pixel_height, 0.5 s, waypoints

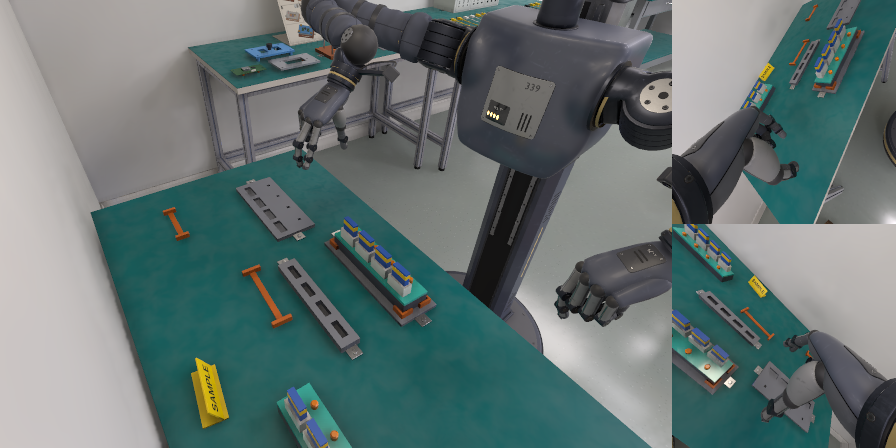R -19 443 758, -2 100 -3, -71 -4 -70, 96, tips 15 -12 123, 24 106 124, 6 106 126, -10 40 66, -22 40 60. L 357 463 366, 2 100 0, 100 -2 -2, 27, tips 15 -18 124, 15 -76 125, 7 -43 74, -10 -40 66, -21 -39 59. Base. Camera 646, 1 64 77, 100 -1 0

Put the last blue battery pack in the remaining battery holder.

done
